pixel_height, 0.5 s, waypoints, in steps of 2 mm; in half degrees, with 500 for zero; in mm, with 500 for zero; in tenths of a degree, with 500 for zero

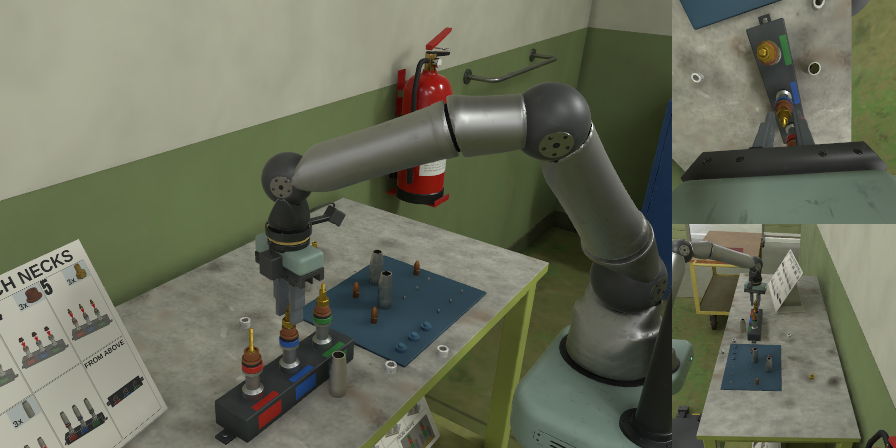R -61 552 861, 0 100 0, 68 0 -73, 24. Base. Camera 1525, 1 42 91, 100 -2 0

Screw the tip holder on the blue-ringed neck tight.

R288311487500391500500 B500499500
